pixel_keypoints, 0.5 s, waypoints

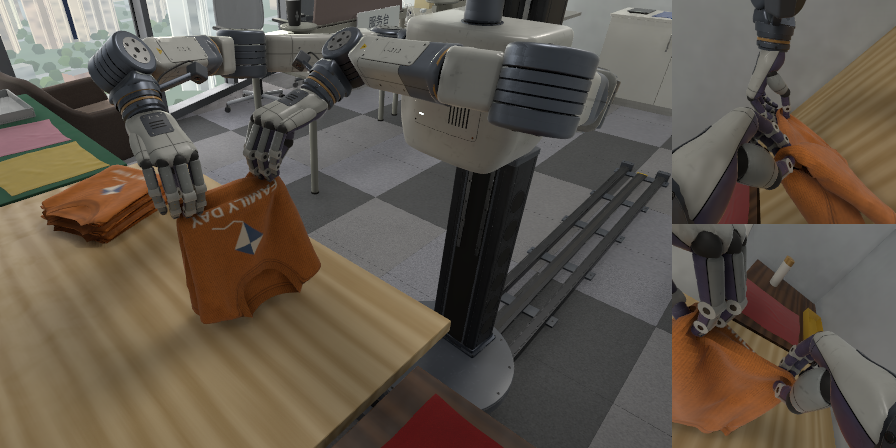R -215 -29 683, 10 89 44, 60 30 -74, 4, tips 16 42 122, 21 61 125, 4 61 125, -12 57 122, -27 59 109. L -113 -88 743, -25 90 35, 74 -5 67, 1, tips 16 -43 122, 21 -59 125, 4 -59 124, -12 -55 122, -27 -57 109. Base. Camera 1387, 0 -84 -55

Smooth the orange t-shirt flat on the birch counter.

R328307474348433467353436471t501509497i500493498m500497499r500500500l500500500 L448269476432385470422383473t500490496i500508497m500502499r500500499l500499500 B500500500
